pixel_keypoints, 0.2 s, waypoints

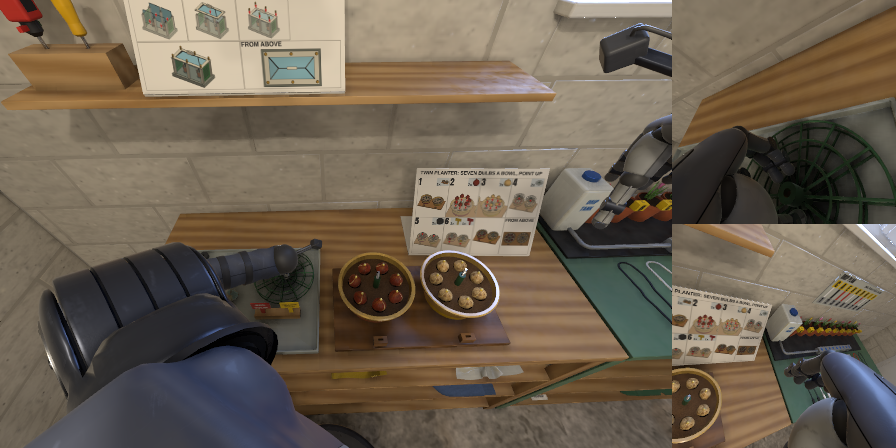R 364 -38 356, 0 68 73, 68 -54 50, 96, tips 15 -12 123, 21 106 124, 4 106 125, -13 107 122, -28 104 102. L -170 146 858, 0 68 73, 52 63 -58, 34, tips 15 -22 124, 24 -71 125, 6 -71 125, -10 -40 67, -21 -39 60. Base. Head 43 47. Camera 775, 0 -68 -74

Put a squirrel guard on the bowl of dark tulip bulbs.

R858320500 L440532500449574503444560497t500496500i500505500m500504500r500500500l500500500 B500500500
